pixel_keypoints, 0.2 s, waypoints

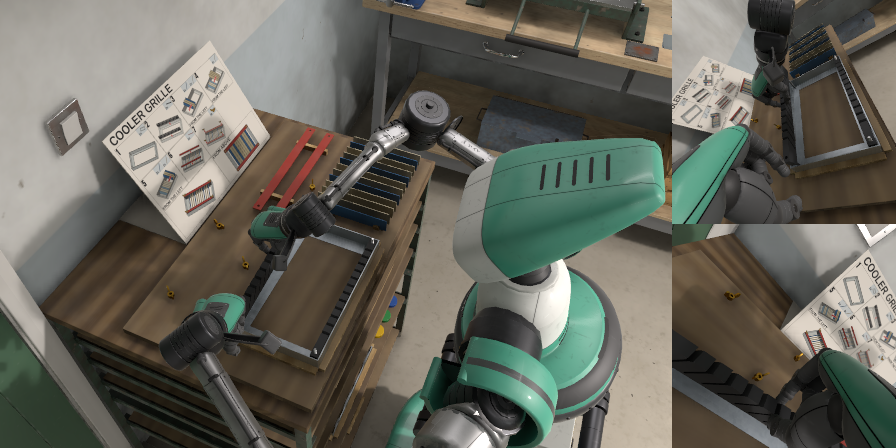R -133 57 1235, 3 51 86, -90 -36 24, 4, tips 16 33 124, 16 58 126, 7 45 63, -10 43 56, -22 42 51. L -167 193 998, 1 62 79, -8 79 -61, 12, tips 15 -28 124, 15 -66 126, 7 -44 74, -10 -40 66, -21 -39 60. Base. Camera 1080, 1 -66 -75

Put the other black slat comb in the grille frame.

R429491502441539501433534500t500519493i503480492m500500500r500499500l501500500 L391614500399683499404653502t500500500i500500500m500500500r500500500l500500500 B500500500
